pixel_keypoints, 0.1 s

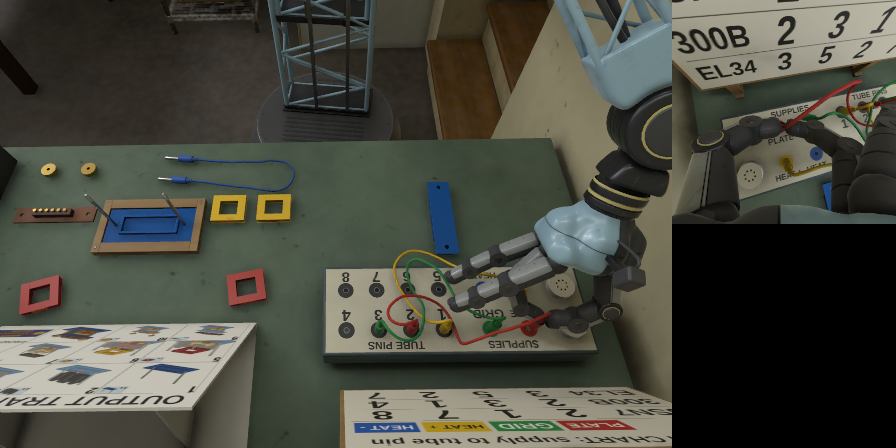R 280 131 567, -21 85 48, -96 -26 5, 3, tips 0 -15 158, 30 123 158, 0 11 160, -30 124 157. Camera 678, -2 -48 -88

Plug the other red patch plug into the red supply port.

R741541517706649516693644515t500501500i500502498m500496500r500501500
